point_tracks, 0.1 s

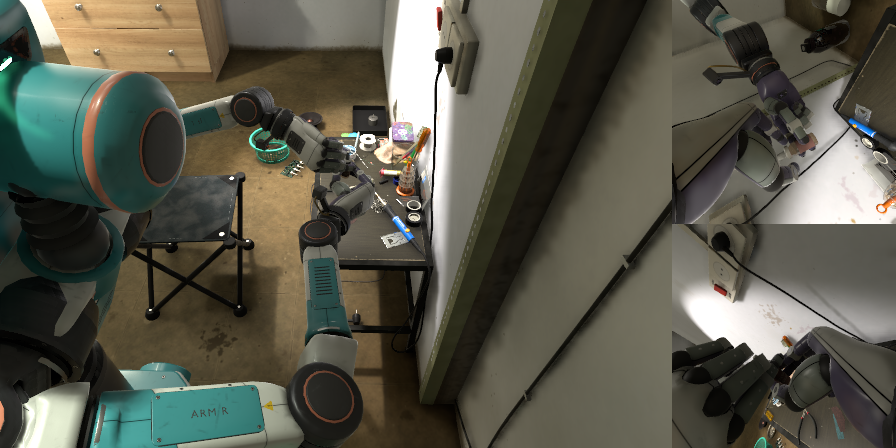R 24 -114 942, -24 -67 70, 97 -12 21, 13, tips 15 32 122, 24 60 122, 6 60 123, -8 28 65, -17 31 57. L 22 -135 921, 88 6 48, -27 -77 58, 14, tips 15 -24 122, 15 -70 123, 6 -36 87, -8 -31 78, -18 -32 70. Camera 1223, 0 -70 -72
0: (362.2, 205.5, 0.858)
1: (338.9, 170.7, 0.938)
2: (353.7, 169.2, 0.946)
3: (0.015, 0.032, 0.122)
4: (0.024, 0.060, 0.122)
5: (0.006, 0.060, 0.123)
6: (-0.008, 0.028, 0.065)
7: (-0.017, 0.031, 0.057)
10: (293.0, 151.0, 0.864)
11: (343.2, 153.4, 0.931)
12: (347.8, 164.5, 0.911)
13: (0.015, -0.024, 0.122)
14: (0.015, -0.070, 0.123)
15: (0.006, -0.036, 0.087)
16: (-0.008, -0.031, 0.078)
17: (-0.018, -0.032, 0.070)

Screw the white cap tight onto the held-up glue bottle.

0: (362.2, 205.5, 0.858)
1: (341.8, 170.4, 0.940)
2: (350.7, 169.5, 0.944)
3: (0.018, 0.050, 0.115)
4: (0.023, 0.053, 0.120)
5: (0.006, 0.050, 0.118)
6: (-0.008, 0.029, 0.063)
7: (-0.016, 0.031, 0.057)
10: (291.8, 148.3, 0.870)
11: (342.9, 153.5, 0.933)
12: (346.6, 161.3, 0.915)
13: (0.015, -0.028, 0.122)
14: (0.016, -0.064, 0.122)
17: (-0.018, -0.032, 0.071)
